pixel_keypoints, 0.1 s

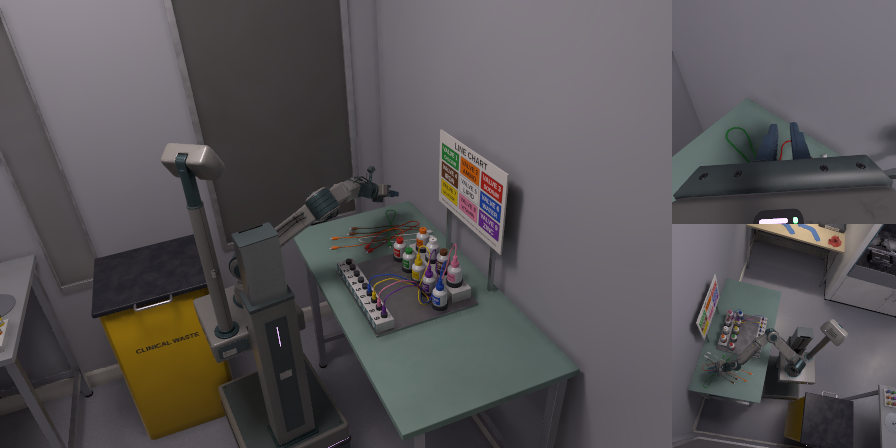R 249 -128 2341, 76 8 64, 64 -6 -76, 17. Base. Camera 1295, -9 -85 -53

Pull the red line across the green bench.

R538454506556459505561460504 B500500500
